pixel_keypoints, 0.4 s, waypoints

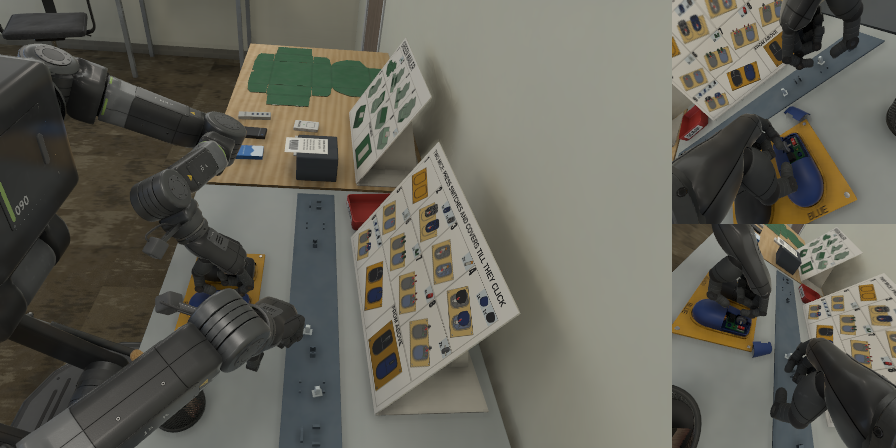R -111 199 701, -7 75 65, 36 -59 72, 14, tips 17 27 107, 17 67 108, 7 43 74, -10 40 66, -22 39 59. L -212 133 819, -17 81 56, -98 -12 -12, 11, tips 17 -29 106, 17 -66 108, 6 -44 74, -10 -40 66, -21 -39 60. Base. Camera 1493, 7 -76 -65

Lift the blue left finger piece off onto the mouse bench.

R427613500424699497436670502t501500500m500500500r500500500l500500500 L389537512381610511395613510t500500500i500500500m500500500r500500500l500500500 B500500500
